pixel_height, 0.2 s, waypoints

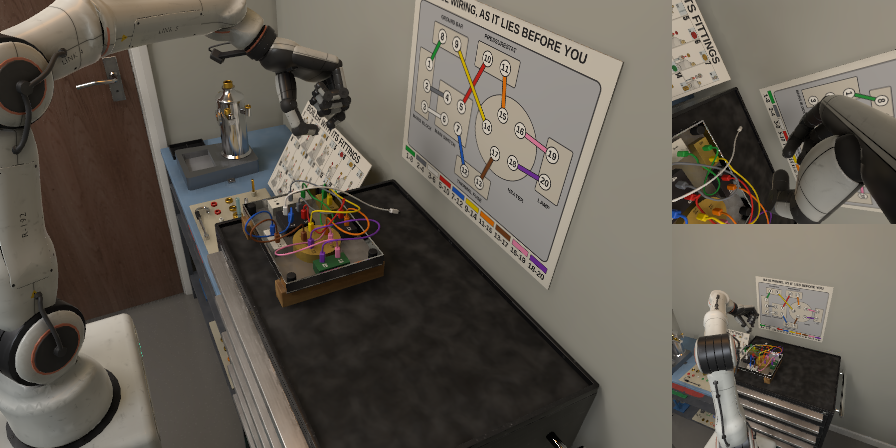R -19 495 950, 32 86 -40, 78 0 62, 9, tips 24 45 155, 25 88 157, 9 62 106, -14 57 94, -30 56 84. Base. Camera 740, 0 60 80, 100 0 0

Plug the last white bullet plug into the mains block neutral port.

R361133228529569508501i499500501m500500499r500500500l500500499 B500500500
